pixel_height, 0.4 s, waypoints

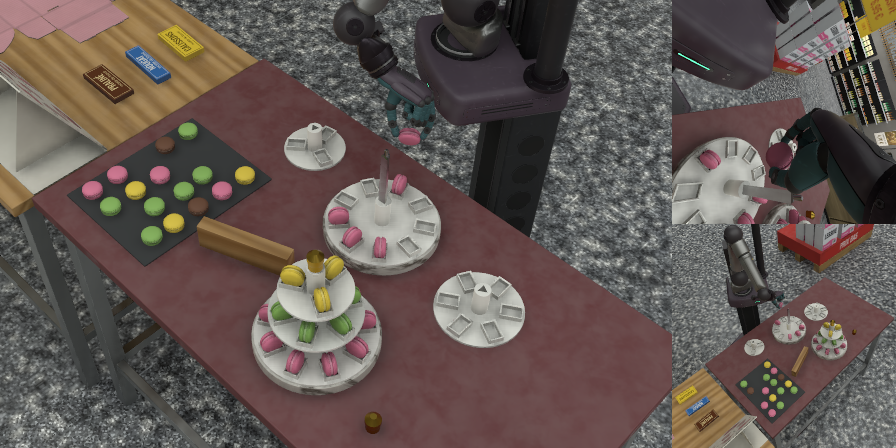R 149 1218 1293, -2 94 -33, 98 -4 -18, 23, tips 15 20 124, 15 72 125, 7 45 62, -10 42 56, -22 42 51. Base. Camera 1439, 0 75 66, 100 -1 0

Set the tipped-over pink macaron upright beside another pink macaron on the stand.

R421154170472448502485t501512498i501488498m500500500r500500500l500500500 B500500500
